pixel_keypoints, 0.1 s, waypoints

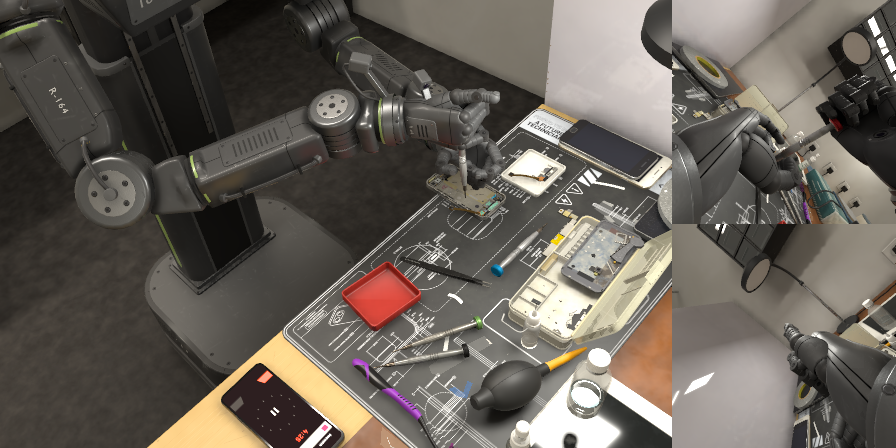R 196 -166 827, 85 -49 18, 47 59 -65, 0, tips 46 84 65, 19 39 48, 4 38 45, -11 35 39, -24 38 55. L 171 -62 890, -32 65 -69, -94 -16 29, 12, tips 15 -22 91, 15 -57 92, 6 -37 61, -8 -34 53, -19 -33 47. Base. Camera 763, -11 -65 -75

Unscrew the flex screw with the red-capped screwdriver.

R576366499i500502499m500502500r500501499l499500499 L642355499615427500639431500t500500500i500500500m500500500r500500502l501500503 B500500500
